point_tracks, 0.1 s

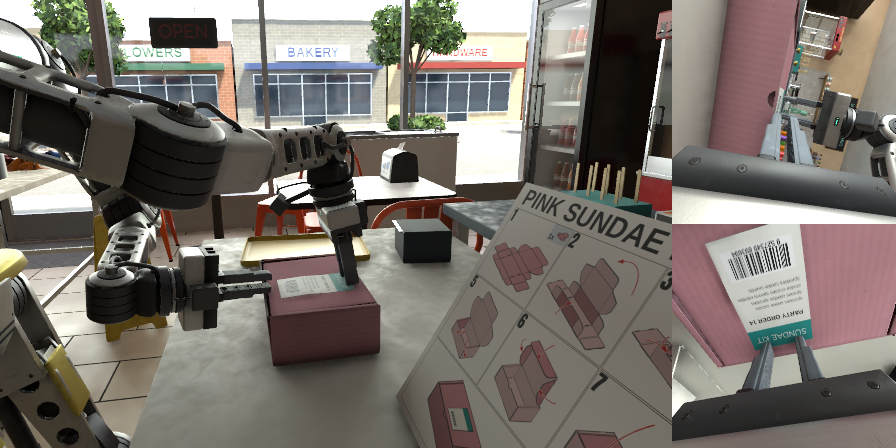R 20 78 743, 19 94 29, -21 -25 95, 30. L -113 89 708, 89 -3 46, 9 -97 -23, 10. Base. Camera 357, -2 -97 -25
0: (333.1, 200.8, 0.708)
1: (351.2, 277.0, 0.719)
2: (344.0, 266.4, 0.766)
10: (180.2, 288.5, 0.652)
11: (261.9, 271.9, 0.705)
12: (260.9, 290.0, 0.711)
base: (0.000, 0.000, 0.000)

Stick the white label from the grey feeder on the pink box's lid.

0: (333.2, 202.4, 0.709)
1: (351.2, 278.5, 0.720)
2: (344.0, 267.8, 0.767)
10: (164.4, 290.5, 0.648)
11: (247.9, 283.4, 0.704)
12: (245.3, 298.5, 0.709)
